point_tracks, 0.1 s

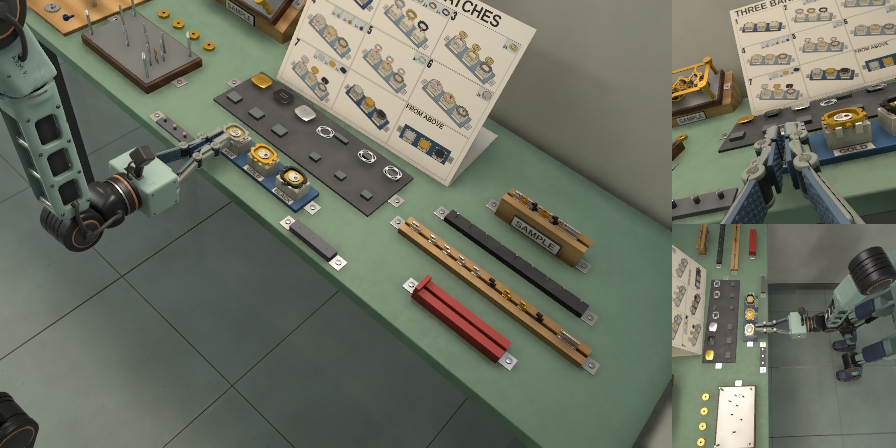R -206 -143 1041, 63 -51 59, 76 55 -34, 5. Base. Camera 1616, 11 -62 -78
0: (159.9, 171.6, 0.971)
1: (210.8, 136.3, 1.045)
2: (220.6, 143.5, 1.037)
base: (0.000, 0.000, 0.000)

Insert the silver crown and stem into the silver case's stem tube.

0: (159.2, 171.3, 0.972)
1: (211.4, 137.0, 1.046)
2: (219.3, 142.9, 1.039)
